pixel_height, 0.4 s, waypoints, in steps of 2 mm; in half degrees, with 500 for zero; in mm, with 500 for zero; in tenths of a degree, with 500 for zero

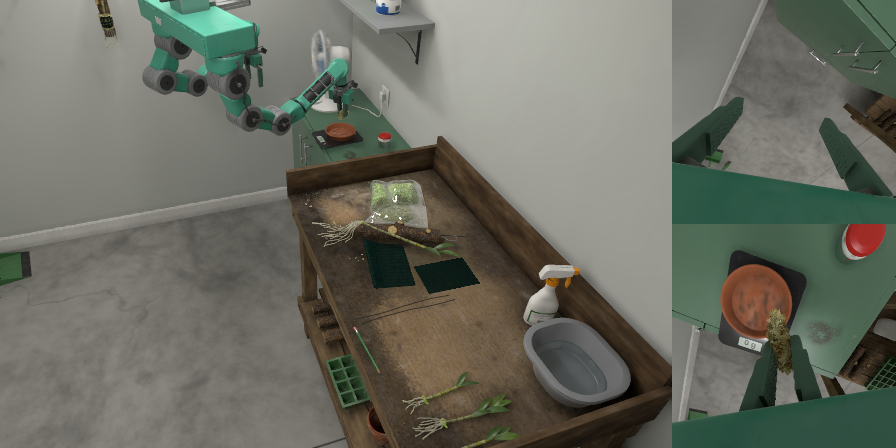R 39 1087 2140, 9 99 13, 82 0 -57, 18. L -399 1030 2400, 0 100 0, 61 0 -79, 104. Base. Camera 2047, 0 63 78, 100 0 0

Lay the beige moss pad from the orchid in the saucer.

R340119450502500499499 L254080508500500500500 B500500500
